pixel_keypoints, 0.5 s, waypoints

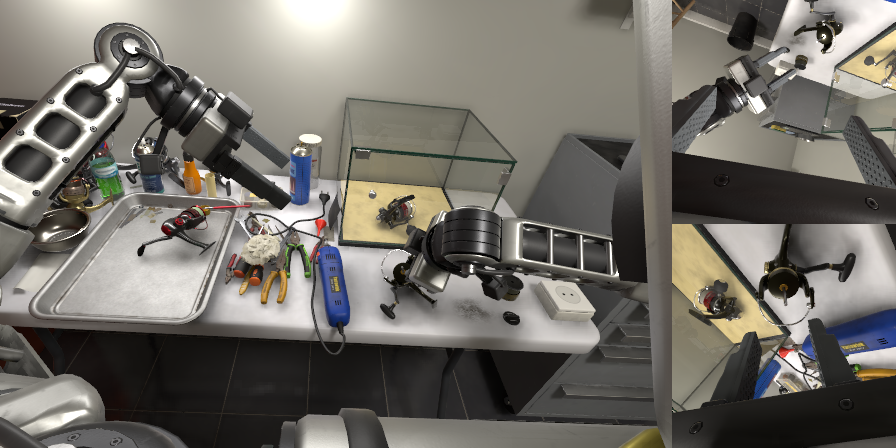R 144 65 605, -6 24 97, -45 86 -24, 42. L -77 -65 472, 71 53 47, -12 -56 82, 110. Camera 579, 10 -79 -61

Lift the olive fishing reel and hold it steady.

R582555696568554655561578667 L366340500
